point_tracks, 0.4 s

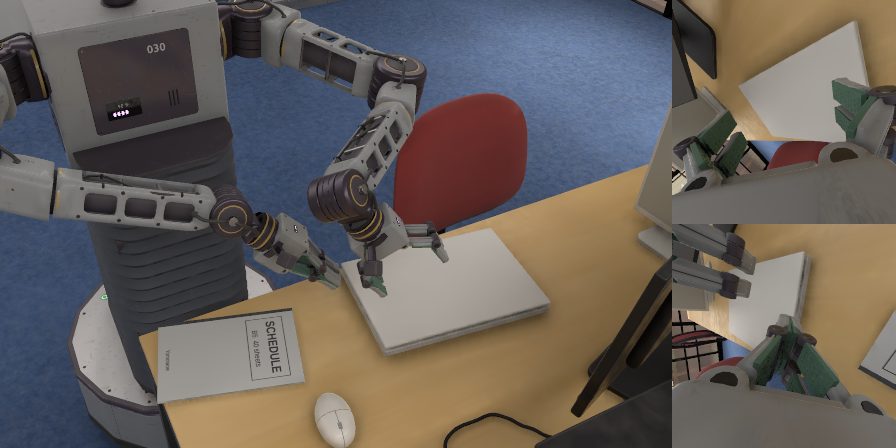R -10 90 1316, 73 48 48, -67 61 41, 0. L 132 78 1264, 55 52 65, -82 50 29, 112. Camera 1013, 0 -77 -63
0: (278.3, 241.6, 1.258)
1: (333.0, 269.6, 1.312)
2: (325.6, 276.1, 1.320)
10: (375.2, 232.4, 1.186)
11: (379.2, 286.1, 1.283)
12: (443.5, 249.4, 1.244)

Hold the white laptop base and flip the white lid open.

0: (284.2, 260.7, 1.312)
1: (338.0, 285.8, 1.363)
2: (331.1, 291.9, 1.372)
10: (350.5, 287.9, 1.196)
11: (369.3, 338.1, 1.287)
12: (424.8, 293.6, 1.243)
